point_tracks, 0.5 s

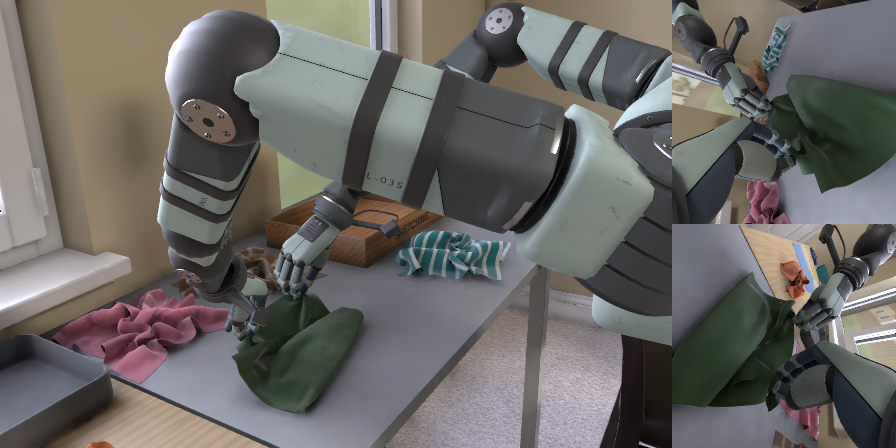R -55 104 977, -20 86 46, -67 23 -71, 0, tips 13 37 102, 17 48 105, 4 47 104, -11 44 102. L -126 149 852, -18 86 47, -42 37 -83, 0, tips 12 -40 102, 18 -49 106, 3 -45 104, -11 -42 102. Base. Camera 1223, -4 -94 -33
0: (313.8, 223.0, 0.921)
1: (303.9, 288.1, 0.984)
2: (294.8, 292.0, 0.970)
3: (0.013, 0.037, 0.102)
4: (0.017, 0.048, 0.105)
5: (0.004, 0.047, 0.104)
6: (-0.011, 0.044, 0.102)
10: (251.4, 258.8, 0.796)
11: (237.1, 337.2, 0.844)
12: (245.2, 329.6, 0.861)
13: (0.012, -0.040, 0.102)
14: (0.018, -0.049, 0.106)
15: (0.003, -0.045, 0.104)
16: (-0.011, -0.042, 0.102)
base: (0.000, 0.000, 0.000)

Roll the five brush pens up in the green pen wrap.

0: (320.3, 217.8, 0.914)
1: (308.8, 283.1, 0.977)
2: (299.6, 287.0, 0.963)
3: (0.015, 0.052, 0.095)
4: (0.017, 0.037, 0.100)
5: (0.004, 0.043, 0.102)
10: (258.6, 253.2, 0.787)
11: (242.1, 331.9, 0.836)
12: (250.2, 324.4, 0.853)
13: (0.014, -0.044, 0.101)
14: (0.017, -0.041, 0.103)
15: (0.004, -0.044, 0.104)
